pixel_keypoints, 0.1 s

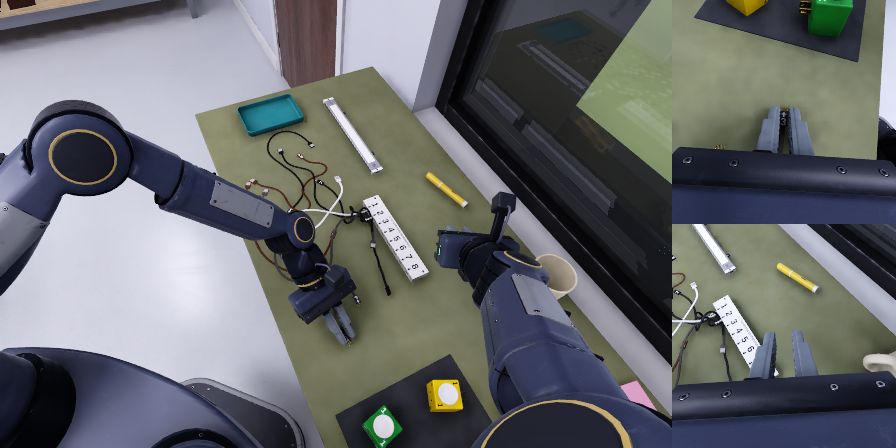R 218 16 646, 5 -26 96, 100 9 -3, 17. L 17 207 683, 43 86 27, -79 51 -35, 9. Camera 702, 3 -54 -84

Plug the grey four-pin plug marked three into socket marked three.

R643547500 L479584495505666498513656494
